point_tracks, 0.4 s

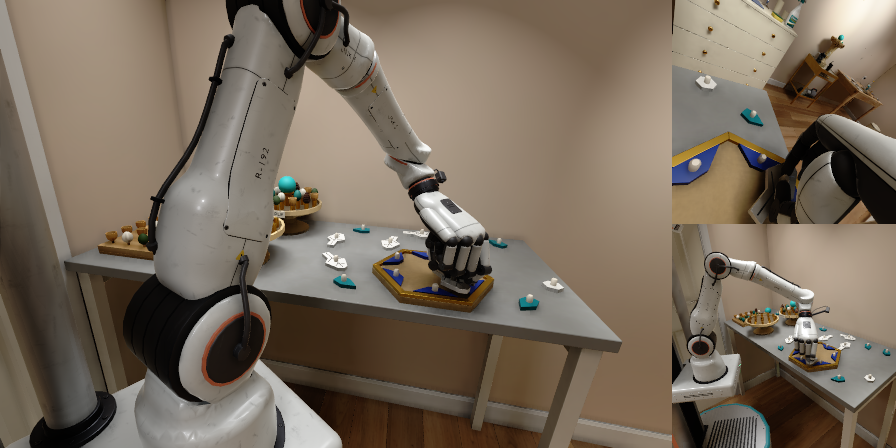R 251 123 670, -1 96 28, 60 23 -76, 0, tips 24 51 154, 26 82 156, 10 62 97, -14 58 87, -31 57 78. Base. Camera 361, 3 -95 -32
0: (458.8, 226.7, 0.636)
1: (447.9, 278.3, 0.677)
2: (456.1, 281.8, 0.662)
3: (0.024, 0.051, 0.154)
4: (0.026, 0.082, 0.156)
5: (0.010, 0.062, 0.097)
6: (-0.014, 0.058, 0.087)
7: (-0.031, 0.057, 0.078)
base: (0.000, 0.000, 0.000)

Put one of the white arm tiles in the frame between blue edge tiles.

0: (457.9, 229.5, 0.638)
1: (447.3, 280.7, 0.680)
2: (455.4, 284.2, 0.665)
3: (0.024, 0.053, 0.154)
4: (0.026, 0.081, 0.156)
5: (0.009, 0.062, 0.097)
6: (-0.015, 0.058, 0.086)
7: (-0.030, 0.057, 0.079)
